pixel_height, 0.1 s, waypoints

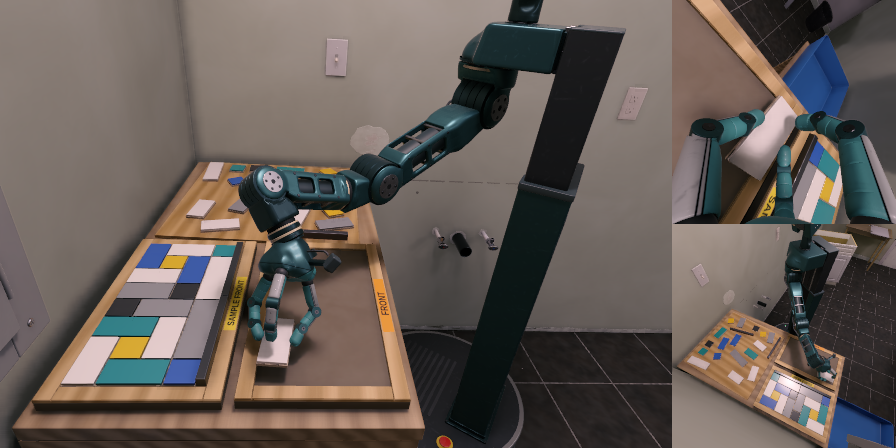R -71 484 495, -12 70 -70, -91 -36 -21, 45, tips 0 -35 152, 21 12 149, -29 17 152. Base. Camera 565, 3 49 87, 100 -6 0

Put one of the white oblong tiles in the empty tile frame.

R286342072499492500485t500508498i500500500m511494497 B500500500
